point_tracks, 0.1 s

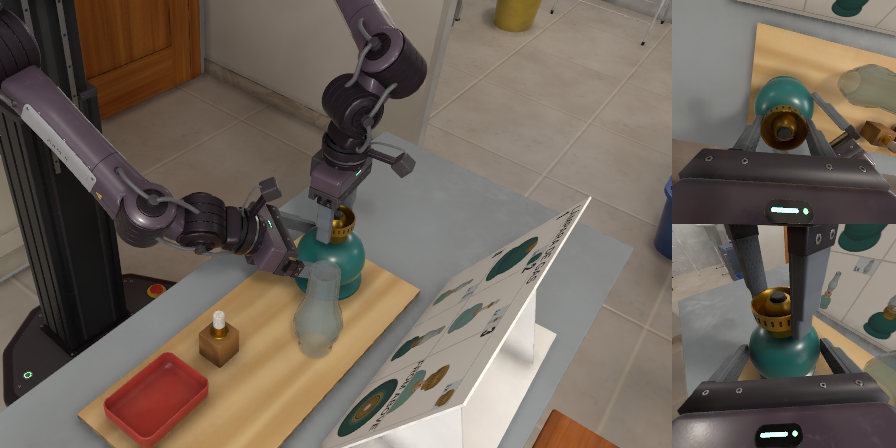R -28 40 1038, 77 20 60, 36 64 -68, 102. L -2 -3 1014, -12 75 65, -48 53 -70, 58. Base. Camera 784, 11 -75 -65
0: (253.3, 233.5, 0.966)
1: (304.7, 223.6, 1.080)
2: (331.5, 274.9, 0.997)
10: (343.4, 157.9, 0.936)
11: (321.2, 235.3, 0.986)
12: (345.5, 208.2, 1.041)
base: (0.000, 0.000, 0.000)

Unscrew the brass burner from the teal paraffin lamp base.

0: (254.3, 233.4, 0.967)
1: (306.5, 225.0, 1.078)
2: (331.4, 272.8, 1.001)
10: (343.5, 158.9, 0.936)
11: (319.9, 239.4, 0.980)
12: (346.8, 206.2, 1.047)
